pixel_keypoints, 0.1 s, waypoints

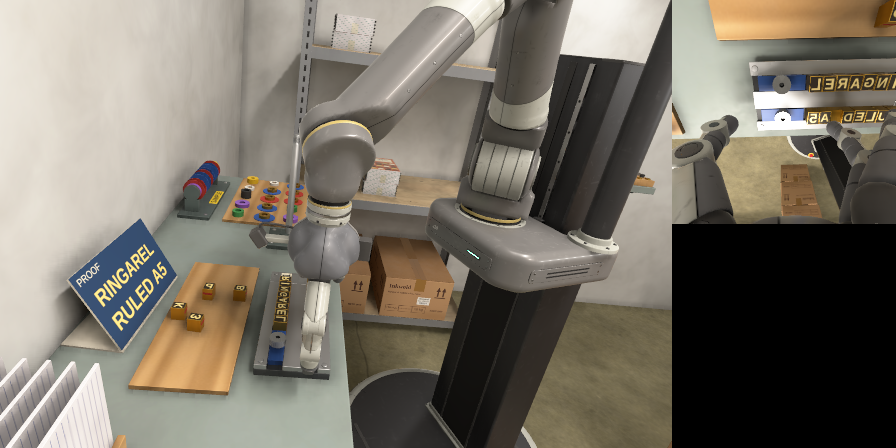R -33 150 647, -12 90 41, 4 -41 91, 122, tips 0 -75 176, 30 125 156, 0 70 178, -30 125 157. Base. Camera 463, 13 -91 -39

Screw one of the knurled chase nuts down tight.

R487543500500682539457614468t500509500i500500500m500485500r500500500 B499500500
